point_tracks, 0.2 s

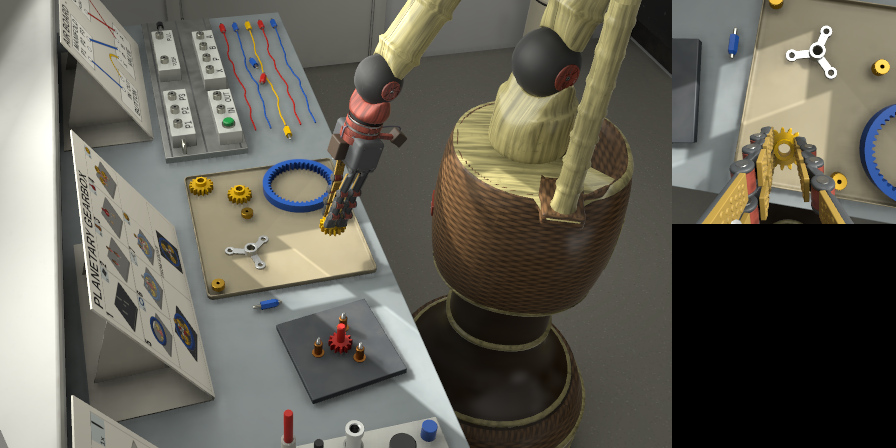R -5 -22 1480, -27 78 56, -45 -62 65, 21. Base. Camera 1085, 4 -74 -67
0: (351.0, 157.3, 1.413)
1: (337.4, 218.1, 1.466)
2: (327.5, 204.6, 1.493)
base: (0.000, 0.000, 0.000)

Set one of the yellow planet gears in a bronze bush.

0: (348.5, 165.5, 1.365)
1: (332.5, 224.7, 1.425)
2: (327.2, 217.9, 1.438)
